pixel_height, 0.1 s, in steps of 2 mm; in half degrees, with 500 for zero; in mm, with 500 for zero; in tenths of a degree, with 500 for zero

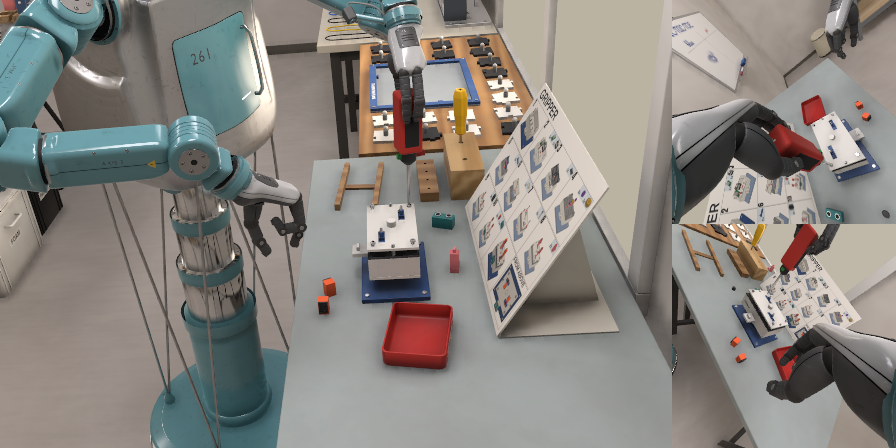R -138 607 980, 0 100 0, 92 0 40, 17, tips 15 24 124, 15 69 125, 7 44 74. L 79 505 1225, 0 100 1, -19 -1 98, 37, tips 17 -22 124, 24 -74 126, 7 -73 126. Base. Camera 1599, -4 51 86, 100 9 0

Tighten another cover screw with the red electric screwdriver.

R279242496500500500501t500500500i500500500m500500500 L405102553499490499485t490480494i499516497m500509498 B500500500
